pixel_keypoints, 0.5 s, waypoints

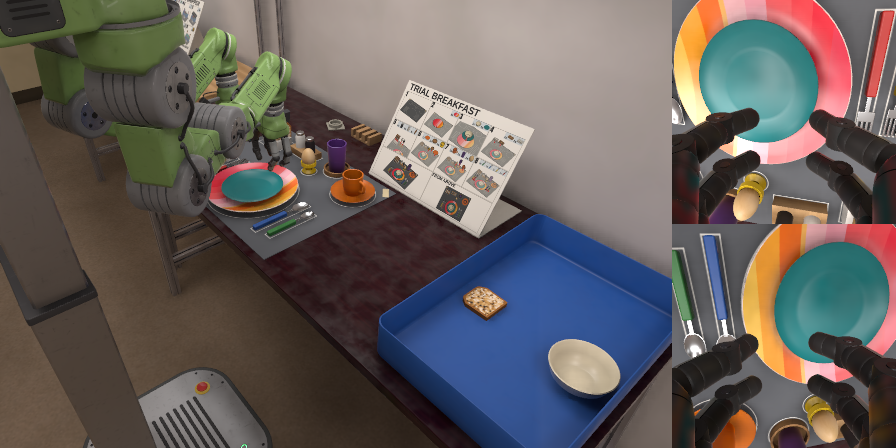R -174 -174 1359, -10 71 70, -62 -59 51, 36, tips 18 -26 146, 18 26 147, -18 26 146, -18 -26 147. L -278 -249 1459, 11 87 48, -62 -32 72, 36, tips 18 26 147, 18 -26 147, -18 -26 146, -18 26 147. Base. Camera 823, 0 -80 -60

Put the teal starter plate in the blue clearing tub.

R430389545436451541423431543i500500500m500501501r500500500 L391350541395405537404410542t500500500i500500500m500500500r500500500 B500500500
